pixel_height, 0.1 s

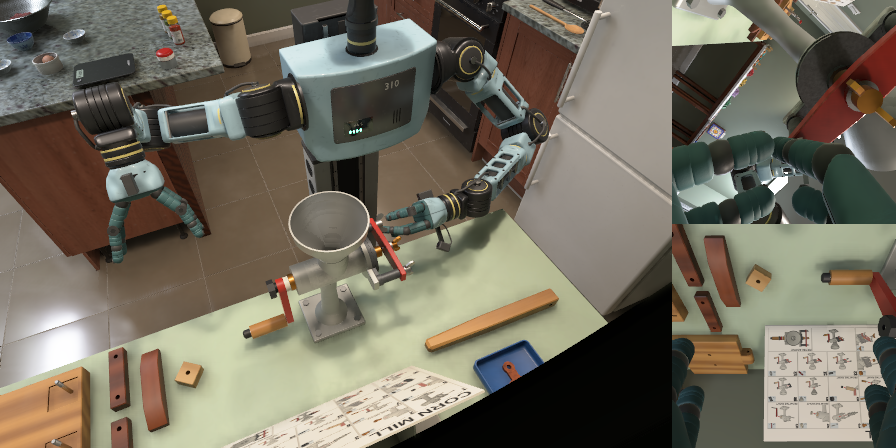R -329 539 446, 18 87 -47, 93 0 37, 112, tips 19 -66 131, 19 66 131, -19 66 131, -19 -66 131. L 70 681 573, -93 -1 -36, 24 -77 -60, 0, tips 1 -2 131, 19 -13 106, -19 -13 106, -19 13 106. Base. Camera 832, -4 76 65, 100 5 0

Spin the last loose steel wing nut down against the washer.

R158239292t500500500i500500500m500500500r500500500 L389226176500500500500t500500500i500500500m500500501r500501501 B500500500
